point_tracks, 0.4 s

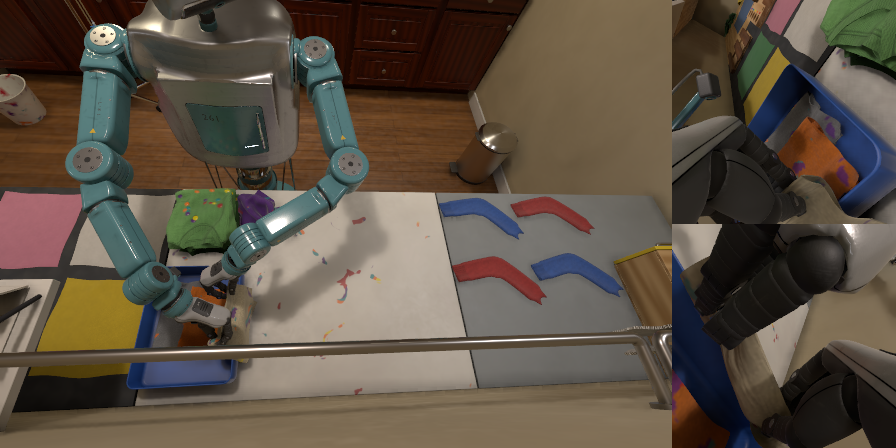R -285 277 732, -5 83 56, 100 4 2, 0, tips 16 36 124, 21 53 126, 5 48 126. L -287 177 783, 1 68 73, 99 -13 10, 0, tips 14 -35 125, 21 -48 125, 5 -49 127. Base. Camera 905, 9 -45 -89
0: (209.2, 303.3, 0.664)
1: (214.4, 336.3, 0.731)
2: (222.6, 336.6, 0.732)
3: (0.016, 0.036, 0.124)
4: (0.021, 0.053, 0.126)
5: (0.005, 0.048, 0.126)
10: (211.0, 263.8, 0.696)
11: (229.4, 290.0, 0.784)
12: (221.5, 291.1, 0.782)
13: (0.014, -0.035, 0.125)
14: (0.021, -0.048, 0.125)
15: (0.005, -0.049, 0.127)
base: (0.000, 0.000, 0.000)

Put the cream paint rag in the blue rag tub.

0: (209.3, 303.6, 0.664)
1: (214.5, 336.5, 0.732)
2: (222.7, 336.8, 0.732)
3: (0.019, 0.070, 0.107)
4: (0.019, 0.029, 0.114)
5: (0.006, 0.036, 0.118)
10: (210.9, 263.6, 0.696)
11: (229.2, 289.8, 0.785)
12: (221.4, 291.0, 0.783)
13: (0.019, -0.071, 0.107)
14: (0.018, -0.025, 0.113)
15: (0.005, -0.035, 0.118)
base: (0.001, -0.008, 0.000)
